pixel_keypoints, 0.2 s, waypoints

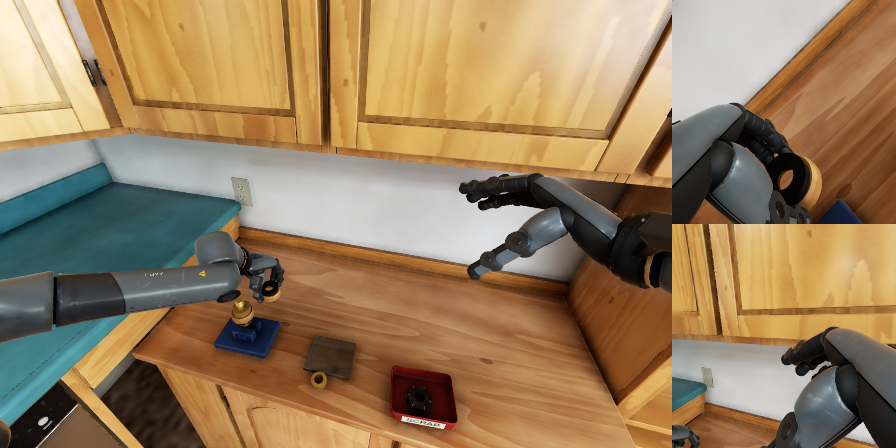R 177 4 368, -65 30 70, 20 -82 54, 96, tips 17 -13 122, 29 106 123, 6 107 125, -18 107 121. L -176 169 758, 0 83 56, -43 50 -75, 47, tips 17 -14 124, 26 -78 125, 6 -76 124, -13 -42 57. Base. Camera 721, 0 -83 -55

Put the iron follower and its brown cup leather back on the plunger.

R758450499 L409541475411605483424586470t501487499i499507499m500506499r500501501 B500500500
